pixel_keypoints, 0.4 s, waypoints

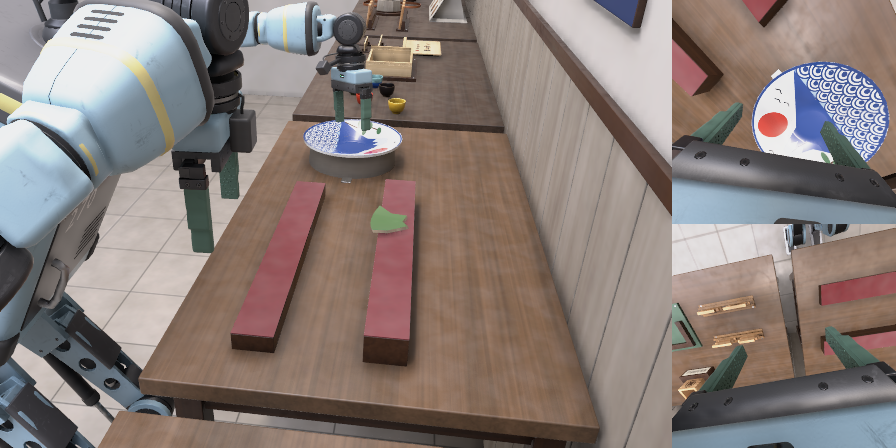R -129 -13 666, -2 87 49, 7 -49 87, 110. L 39 -243 1447, 4 93 37, -49 -30 82, 110. Base. Camera 625, 2 -87 -49

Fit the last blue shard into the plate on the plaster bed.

R372322501 L465246472454314481481335480 B500500500
